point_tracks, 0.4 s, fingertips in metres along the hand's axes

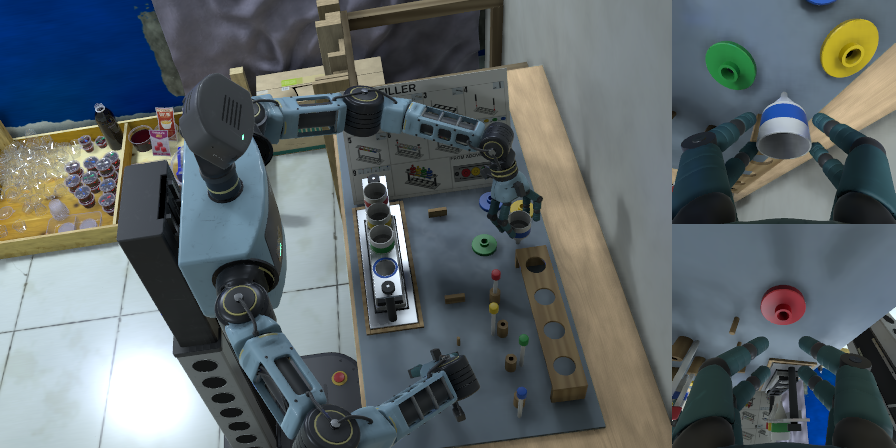R 204 309 1655, -6 14 99, -94 34 -10, 30, tips 18 -23 131, 19 23 131, -19 24 131, -19 -24 131. L 425 -5 1853, 34 79 51, 82 -51 25, 57, tips 18 37 131, 19 -37 131, -19 -37 131, -19 36 131. Base. Camera 1601, -14 -60 -79
0: (444.5, 374.6, 1.537)
1: (444.4, 367.3, 1.658)
2: (422.1, 375.9, 1.653)
3 thumb: (0.018, -0.023, 0.131)
4 index: (0.019, 0.023, 0.131)
5 middle: (-0.019, 0.024, 0.131)
6 ring: (-0.019, -0.024, 0.131)
10: (506.0, 178.5, 1.792)
11: (530.3, 212.3, 1.863)
12: (505.0, 229.4, 1.843)
13 thumb: (0.018, 0.037, 0.131)
14 index: (0.019, -0.037, 0.131)
15 middle: (-0.019, -0.037, 0.131)
16 ring: (-0.019, 0.036, 0.131)
base: (0.000, 0.000, 0.000)

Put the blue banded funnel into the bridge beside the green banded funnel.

0: (444.6, 374.6, 1.537)
1: (444.5, 367.3, 1.658)
2: (422.0, 376.0, 1.653)
3 thumb: (0.019, -0.023, 0.131)
4 index: (0.019, 0.024, 0.131)
5 middle: (-0.019, 0.023, 0.131)
6 ring: (-0.019, -0.023, 0.131)
10: (506.1, 178.6, 1.793)
11: (527.3, 214.5, 1.862)
12: (508.3, 227.3, 1.847)
13 thumb: (0.018, 0.025, 0.131)
14 index: (0.019, -0.025, 0.131)
15 middle: (-0.019, -0.025, 0.131)
16 ring: (-0.019, 0.024, 0.131)
